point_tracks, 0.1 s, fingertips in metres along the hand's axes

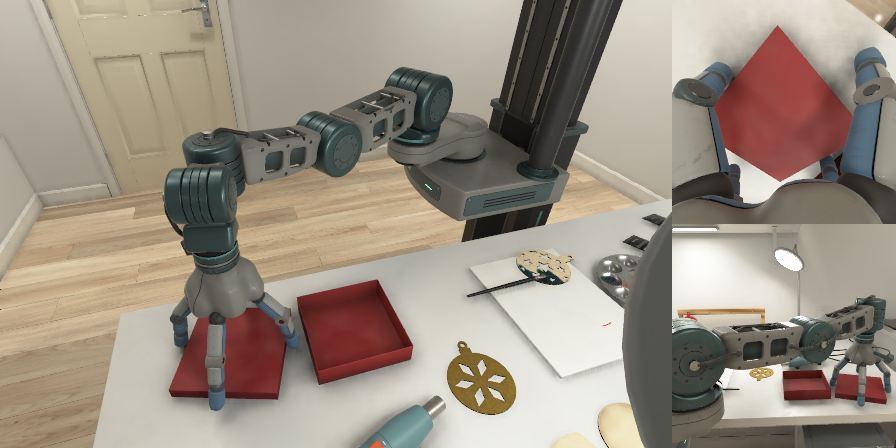R -159 183 606, 1 83 55, 100 0 -3, 159, tips 0 -89 157, 107 0 151, 0 89 157, -107 0 151. Camera 1287, -1 -80 -59
0: (222.3, 281.4, 0.540)
1: (179.8, 337.2, 0.608)
2: (291.3, 338.6, 0.604)
3 thumb: (0.000, -0.089, 0.157)
4 index: (0.107, 0.000, 0.151)
5 middle: (0.000, 0.089, 0.157)
6 ring: (-0.107, 0.000, 0.151)

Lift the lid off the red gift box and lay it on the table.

0: (222.3, 281.4, 0.540)
1: (179.4, 337.2, 0.608)
2: (291.8, 338.6, 0.604)
3 thumb: (0.000, -0.094, 0.157)
4 index: (0.117, 0.000, 0.144)
5 middle: (0.000, 0.094, 0.157)
6 ring: (-0.118, 0.000, 0.143)
